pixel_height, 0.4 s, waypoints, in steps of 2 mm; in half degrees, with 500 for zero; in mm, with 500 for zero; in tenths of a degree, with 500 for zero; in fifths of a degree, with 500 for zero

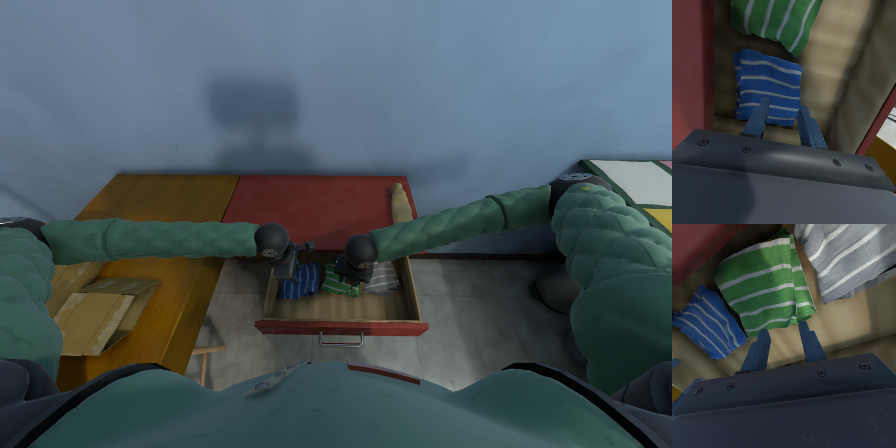R 43 710 311, -11 99 4, 96 12 -26, 40. L -129 685 323, 18 98 0, -1 0 -100, 39. Base. Head 0 52. Camera 1435, 0 79 62, 100 0 0

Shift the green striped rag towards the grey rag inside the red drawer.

R348286349496506485500 L296268392500500481501 B500500500 E501500
